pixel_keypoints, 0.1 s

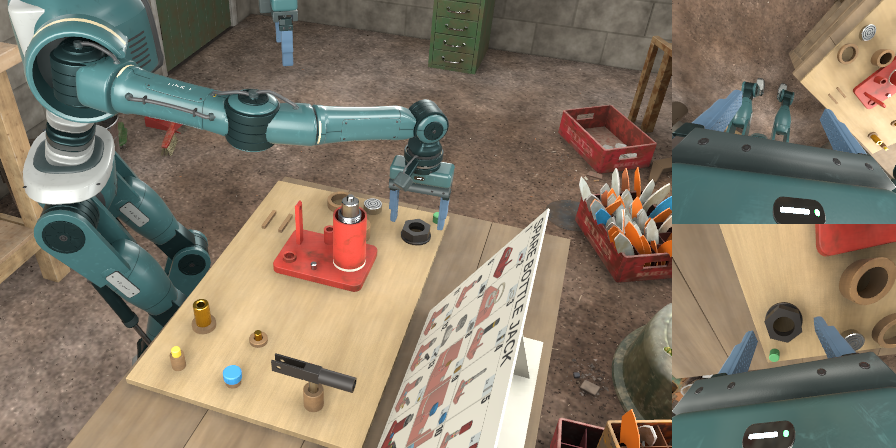R 156 -11 1280, 0 80 61, -96 -18 23, 80. L -104 -357 1348, 0 79 61, 17 60 -78, 110. Base. Camera 828, 0 -79 -61

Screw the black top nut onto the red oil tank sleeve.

R584421507605506507555492507 L445149500 B500500500
